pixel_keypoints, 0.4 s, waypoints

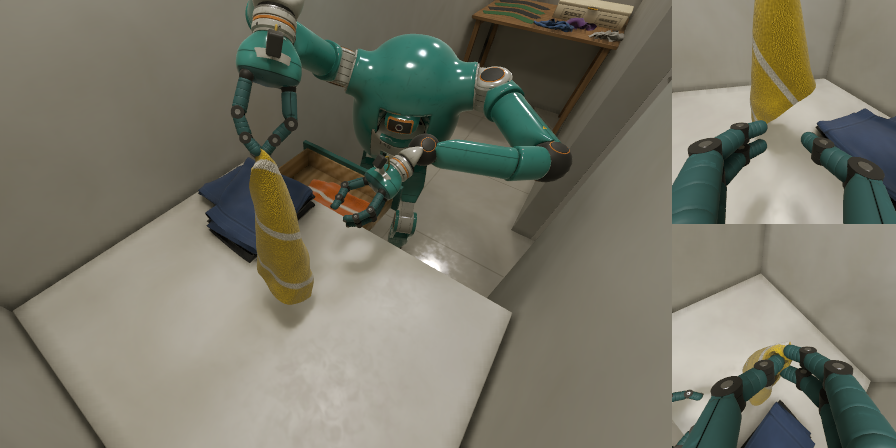R -110 -114 448, -15 98 15, -94 -9 -34, 0, tips 0 -8 147, 12 8 148, -12 2 146. L 18 -28 687, -79 61 -8, -55 -64 54, 36, tips 0 27 145, 12 -26 147, -12 -26 147. Base. Camera 1490, 2 -65 -76

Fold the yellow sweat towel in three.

R434253500t500516492i500485493m500491495 Lt500500500i500500500m500500500 B500500500
